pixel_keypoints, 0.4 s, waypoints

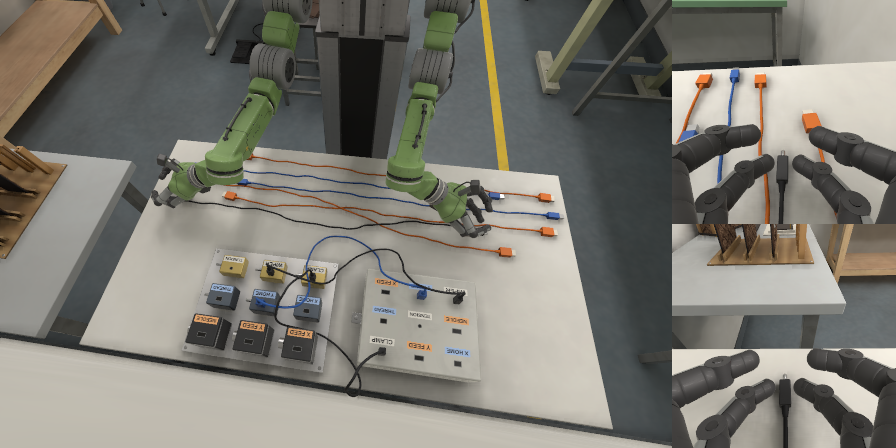R -465 -93 857, -84 15 51, 12 -88 46, 35, tips 18 -26 131, 18 26 131, -18 16 146, -18 -16 147. L 365 -4 784, 85 43 31, -28 86 -44, 36, tips 18 26 130, 18 -26 131, -18 -16 147, -18 16 147. Base. Camera 1580, -3 -46 -89

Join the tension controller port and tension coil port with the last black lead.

R359441527328469523337439526t500500500i500501500m500501500r500500500 L609472531643521528644489530t500500500i500499500m500500500r500500500 B500500500
